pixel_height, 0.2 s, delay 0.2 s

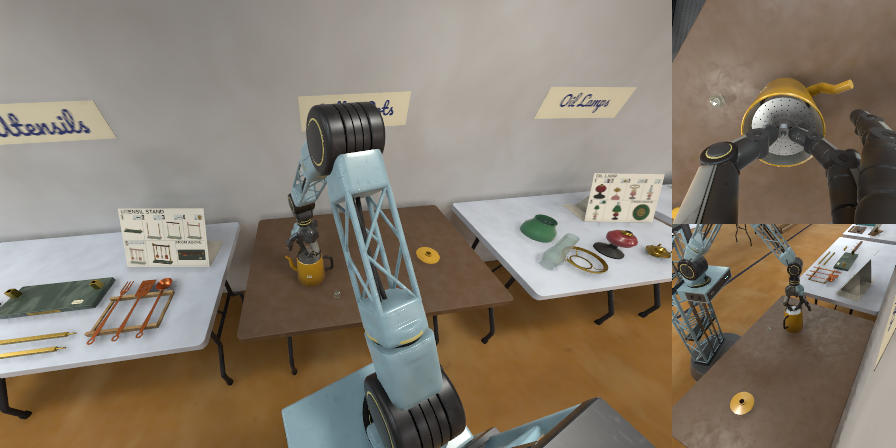R -123 750 692, 2 100 -2, -75 3 66, 12, tips 0 -19 176, 30 94 176, 0 16 177, -30 99 175. Camera 911, 0 64 77, 100 0 0

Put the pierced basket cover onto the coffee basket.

R308254150500500500488t500505498i500500500m500493497r500500500
